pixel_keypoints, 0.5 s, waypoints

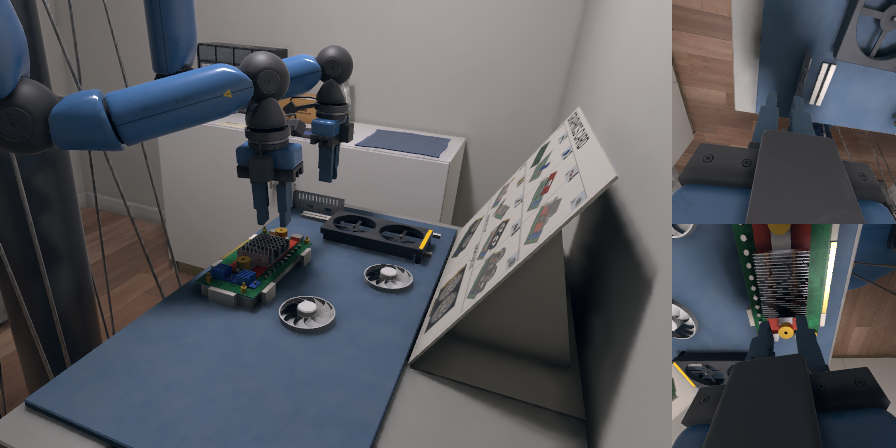R -104 -12 782, 1 90 43, -97 -10 23, 29. L -17 -106 1004, -6 91 41, -37 36 -86, 17. Base. Camera 1253, 6 -91 -41

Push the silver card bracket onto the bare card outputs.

R387402396419506419407510406 L487352486481439486487433487 B500500500
